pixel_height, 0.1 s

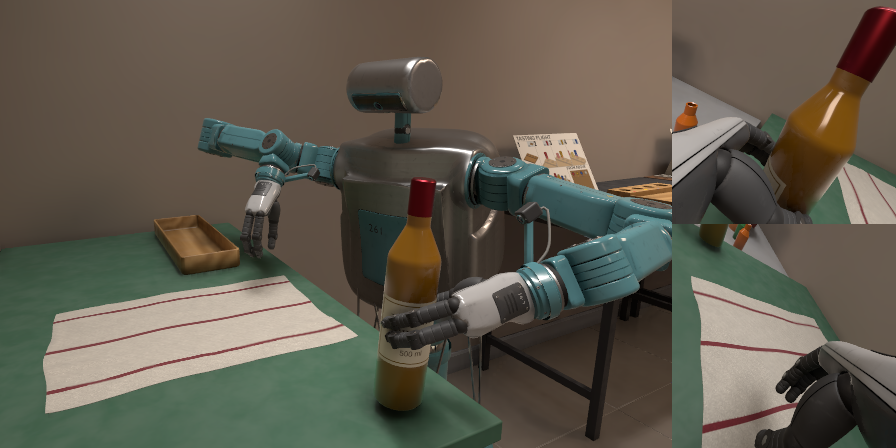R -151 283 955, 0 100 -1, -36 -1 -93, 44, tips 15 18 124, 21 76 125, 4 76 125. L 84 242 527, -78 38 50, 54 0 84, 54, tips 12 -12 124, 20 -81 125, 4 -82 126. Base. Camera 365, 0 24 97, 100 0 0

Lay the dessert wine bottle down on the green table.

R263246082500500500501t500500500i500501500m500500500 L394290149494501492485t507468493i500521496m501514497 B500500500
